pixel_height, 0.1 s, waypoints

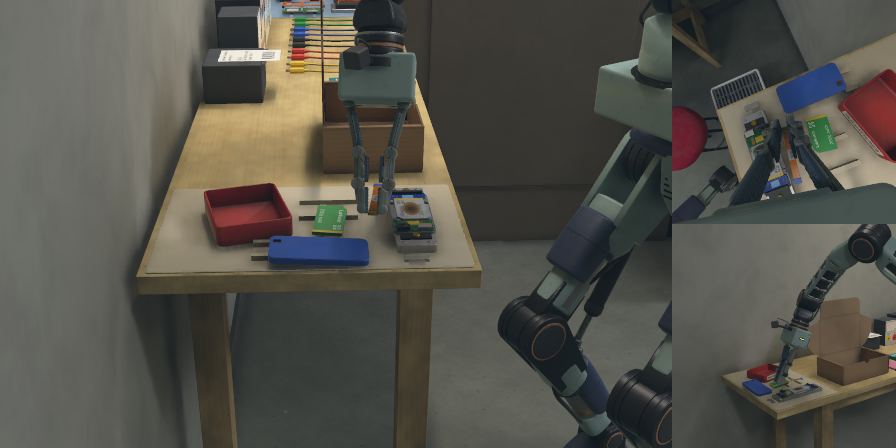R 42 470 1026, -5 91 -41, -99 0 12, 12. Camera 524, 0 44 90, 100 1 0

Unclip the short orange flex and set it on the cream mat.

R368207040500499501495
